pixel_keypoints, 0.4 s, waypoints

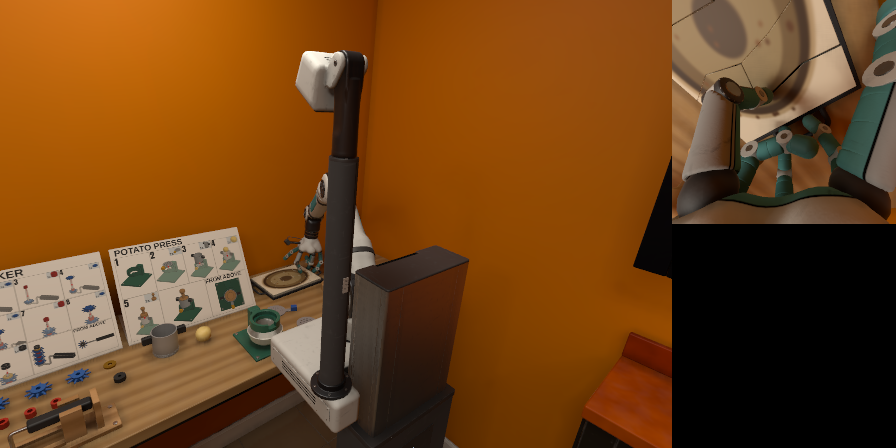R -126 196 1623, -14 95 29, 72 -11 68, 49, tips 0 -34 145, 112 -37 129, 20 27 148, -16 24 148, 20 7 93. Base. Camera 767, 5 -94 -34

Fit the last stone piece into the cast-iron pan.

R473523496463564494477558499t500498501i500500500m501501500r496505498l500500500 B500500500
